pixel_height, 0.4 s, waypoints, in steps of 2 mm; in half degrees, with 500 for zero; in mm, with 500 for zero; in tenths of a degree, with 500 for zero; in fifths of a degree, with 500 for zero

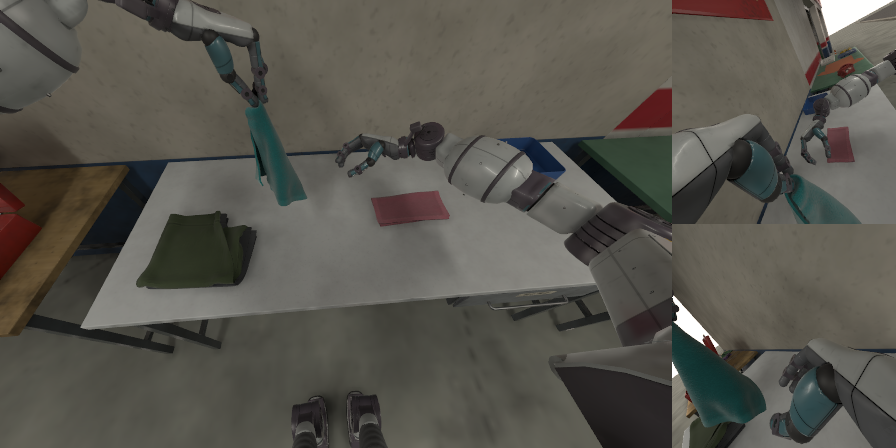R 35 475 568, -77 45 -46, -51 0 86, 45, tips 21 25 153, 30 90 155, 6 90 154. L -170 232 510, 19 98 5, -76 18 -62, 0, tips 23 -44 154, 30 -64 155, 5 -56 152. Base. Head -6 54. Camera 1487, 0 81 58, 100 0 0

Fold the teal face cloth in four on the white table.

R346165506499500501501t500500500i500500500m500499500 L259094628500500500500t504458481i499527487m501506496 B500500500 E501500
